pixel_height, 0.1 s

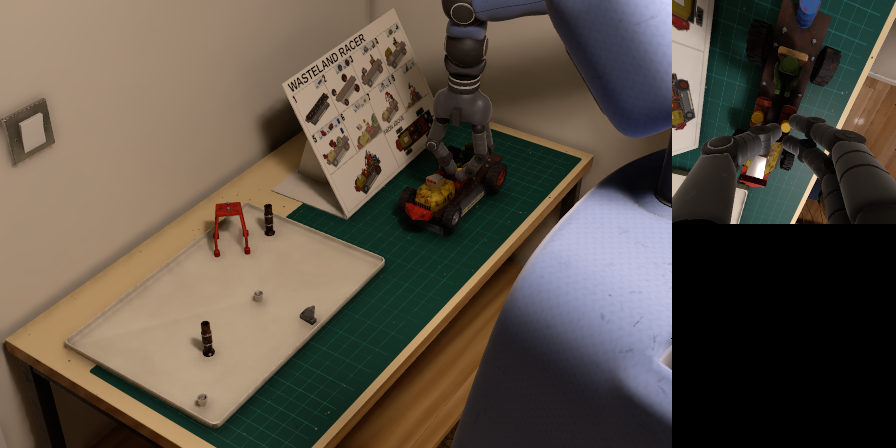R 231 1037 1593, 1 100 1, 93 -1 -36, 4, tips 0 -15 177, 15 15 178, -15 9 177. Base. Camera 1151, -1 59 80, 100 1 0

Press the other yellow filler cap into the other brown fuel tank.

R458166113500500500505t500497500i500503500m500504500 B500500500
